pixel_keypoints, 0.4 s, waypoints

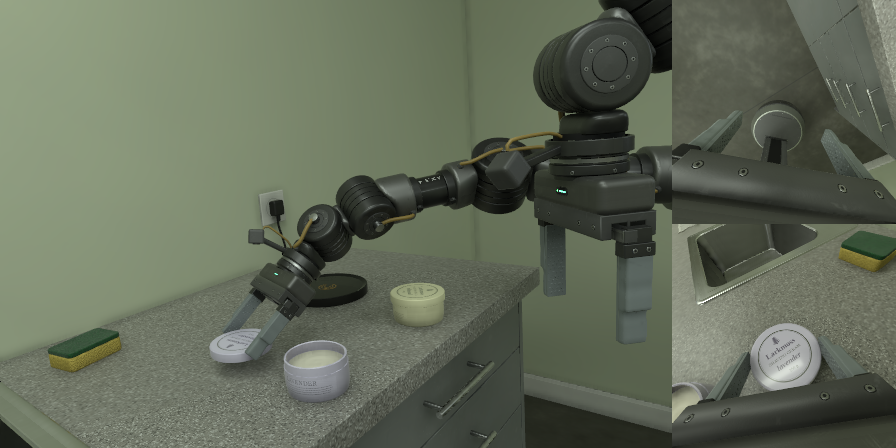R -141 174 769, -59 76 -25, -51 -11 85, 92. L 232 73 468, 9 98 19, -9 -18 98, 110. Camera 343, -9 -98 -19

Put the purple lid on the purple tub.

R459534522447638514402622470 L749424499
